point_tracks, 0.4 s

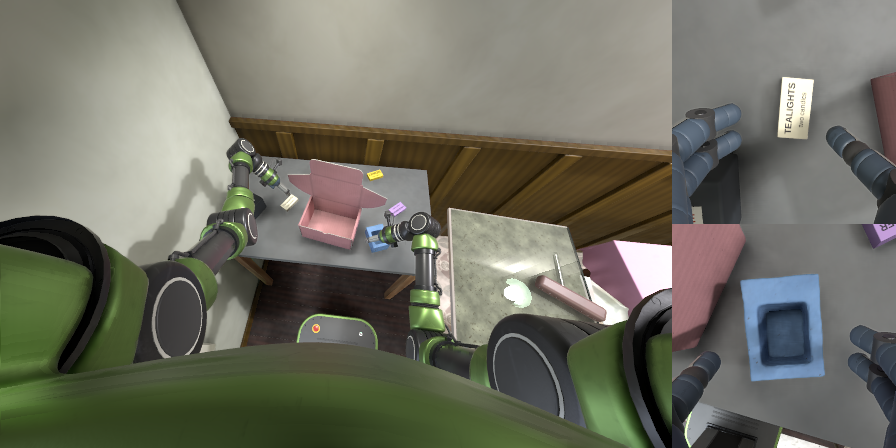R 184 52 902, -9 13 99, 97 -23 11, 100, tips 0 -59 146, 12 58 147, -12 58 147. L -243 -154 983, 16 27 95, 80 53 -28, 66, tips 0 42 145, 12 -41 147, -12 -41 147. Base. Camera 919, 0 -46 -89
0: (390.7, 233.4, 0.783)
1: (366.6, 239.3, 0.895)
2: (394.7, 232.4, 0.909)
3: (0.000, -0.059, 0.146)
4: (0.012, 0.058, 0.147)
5: (-0.012, 0.058, 0.147)
10: (267.4, 175.0, 0.869)
11: (286.7, 192.7, 0.971)
12: (272.6, 183.2, 0.995)
13: (0.000, 0.042, 0.145)
14: (0.012, -0.041, 0.147)
15: (-0.012, -0.041, 0.147)
base: (0.000, 0.000, 0.000)

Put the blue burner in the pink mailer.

0: (387.3, 234.1, 0.816)
1: (364.4, 239.8, 0.928)
2: (391.8, 233.0, 0.942)
3: (0.000, -0.060, 0.146)
10: (267.5, 175.0, 0.869)
11: (286.8, 192.8, 0.971)
12: (272.6, 183.2, 0.996)
14: (0.012, -0.042, 0.147)
15: (-0.012, -0.042, 0.147)
